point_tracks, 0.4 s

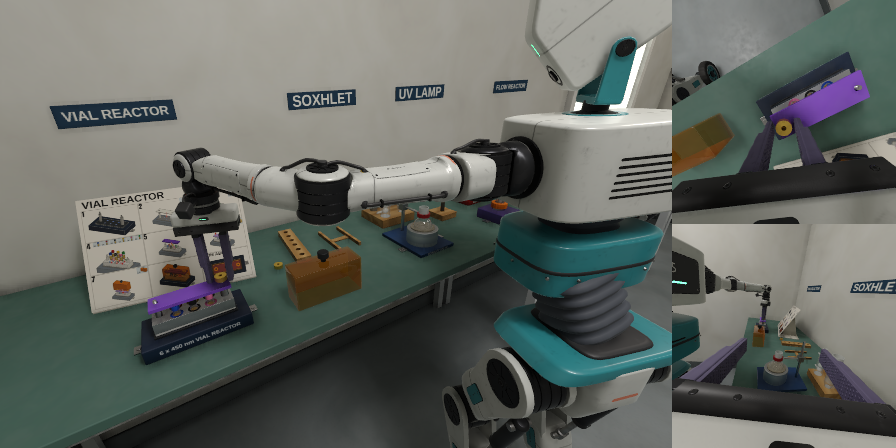R 531 -213 1026, -95 22 -21, -28 -40 87, 128. L -270 119 716, 5 91 40, -98 11 -15, 35. Base. Camera 1331, -5 -91 -41
0: (523.8, 153.1, 1.051)
1: (511.4, 164.4, 0.961)
2: (478.8, 154.6, 1.090)
10: (208.2, 227.4, 0.667)
11: (206.7, 275.8, 0.712)
12: (231.4, 272.5, 0.720)
base: (0.000, 0.000, 0.000)

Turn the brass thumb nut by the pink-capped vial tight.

0: (523.8, 153.0, 1.051)
1: (511.4, 164.3, 0.961)
2: (478.8, 154.5, 1.090)
10: (208.5, 227.3, 0.668)
11: (210.4, 275.6, 0.712)
12: (228.3, 272.6, 0.720)
